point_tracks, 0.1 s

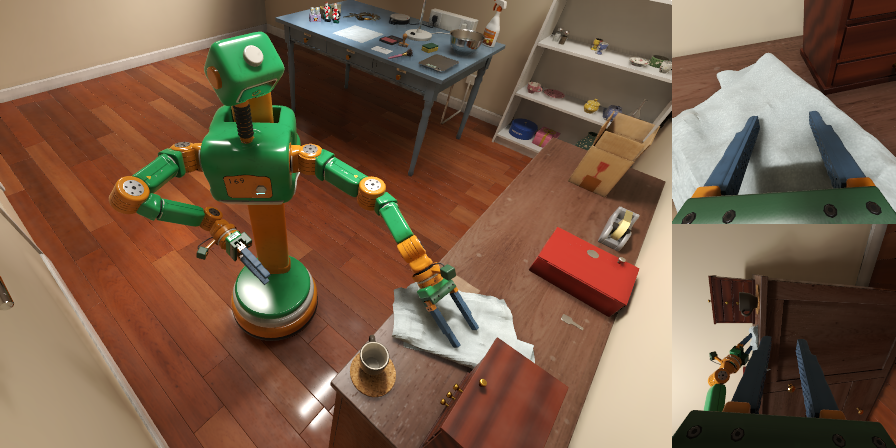R -188 139 889, 71 67 -23, -24 53 82, 30. L 299 255 788, 52 85 -10, -78 42 -45, 60. Camera 1554, 5 -69 -72
0: (234.4, 244.6, 0.916)
1: (264.2, 271.9, 0.868)
2: (263.0, 279.5, 0.909)
10: (434.9, 287.5, 0.800)
11: (452.3, 342.2, 0.770)
12: (473.2, 322.7, 0.806)

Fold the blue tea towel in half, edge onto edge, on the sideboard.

0: (234.3, 244.4, 0.916)
1: (264.0, 271.6, 0.868)
2: (262.8, 279.2, 0.909)
10: (431.7, 277.8, 0.798)
11: (449.6, 331.8, 0.769)
12: (469.7, 313.3, 0.805)
